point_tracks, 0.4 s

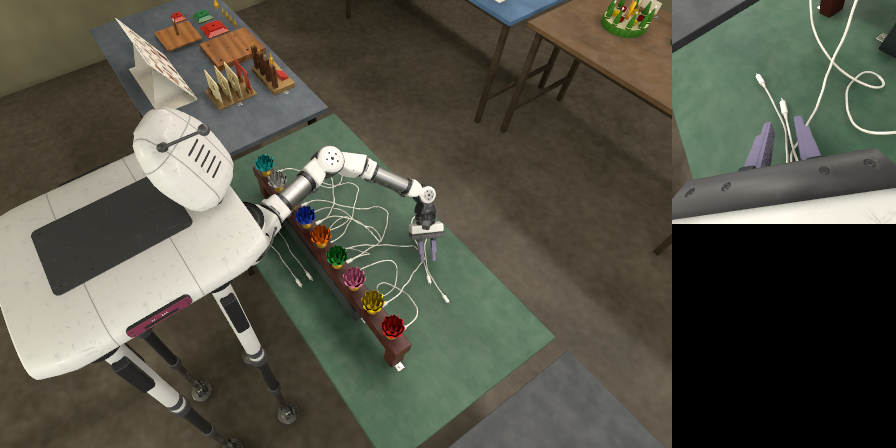R 319 117 1597, 9 98 18, -99 10 -5, 29. Base. Camera 2248, -2 -57 -82
0: (424.8, 222.9, 1.576)
1: (433.6, 256.0, 1.598)
2: (419.8, 257.4, 1.596)
base: (0.000, 0.000, 0.000)

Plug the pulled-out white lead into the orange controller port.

0: (424.6, 224.2, 1.577)
1: (433.5, 257.2, 1.600)
2: (419.7, 258.7, 1.598)
